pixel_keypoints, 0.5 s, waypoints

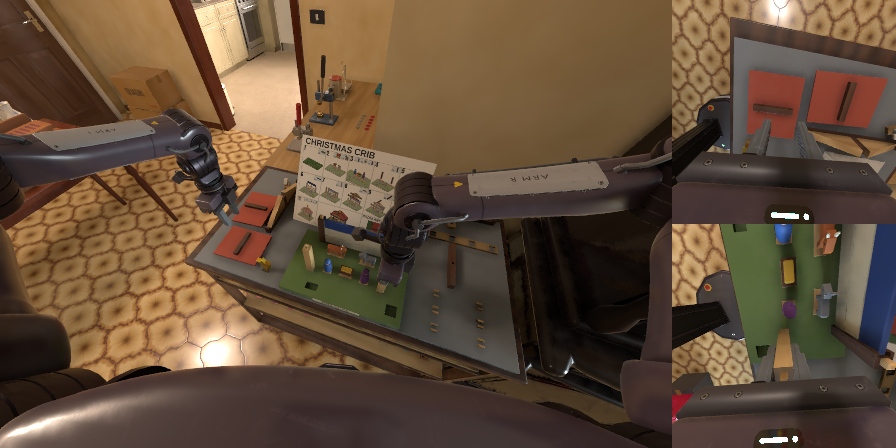R 128 136 583, 0 61 80, 32 -75 58, 19. L -322 -23 688, 0 61 79, 24 -77 59, 36. Base. Head 4 52. Camera 674, 0 -61 -79

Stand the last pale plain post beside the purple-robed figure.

R558545518546583525548573506 L378444500399477500390498500 B500500500
